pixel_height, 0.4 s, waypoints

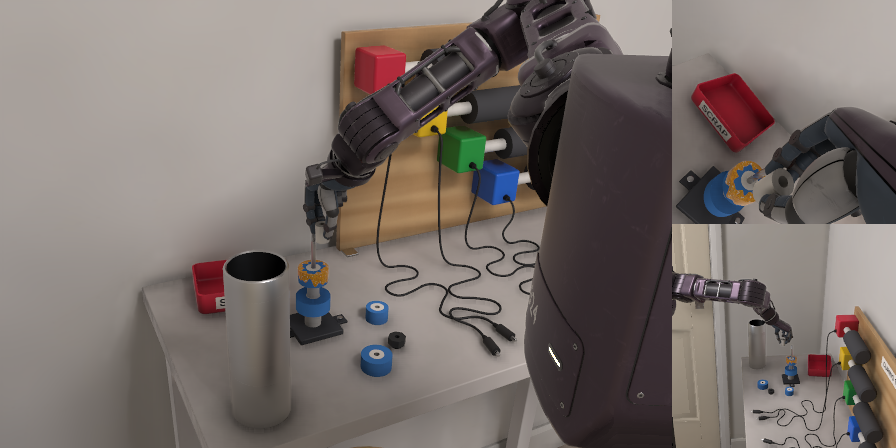R -10 438 865, 0 100 0, -50 0 87, 12, tips 12 26 104, 21 51 106, 5 50 105, -9 35 47, -18 36 43. Base. Camera 642, 1 45 90, 100 -2 0

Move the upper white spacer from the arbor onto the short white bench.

R339326079500500500488t502516495i498491497m500493497r500500500l500500500 B500500500
